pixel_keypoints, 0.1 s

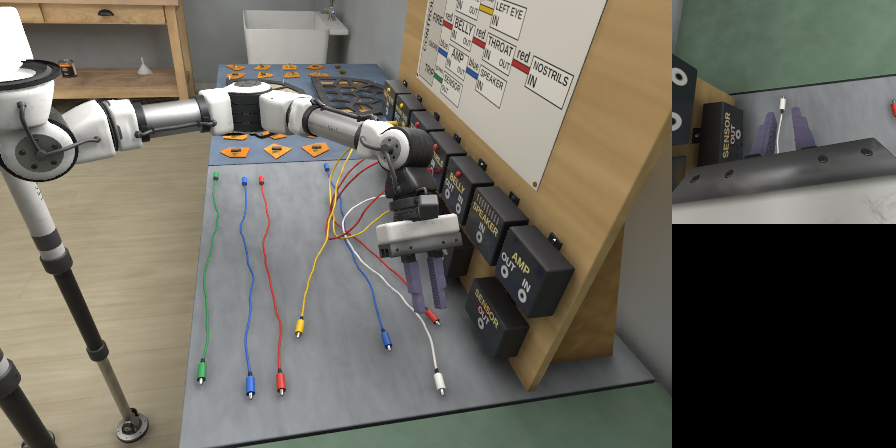R 134 113 631, 15 99 -5, -95 14 -27, 22. Base. Camera 574, 5 -81 -58

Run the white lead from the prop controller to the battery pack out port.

R592539490614662483585667490 B500500500
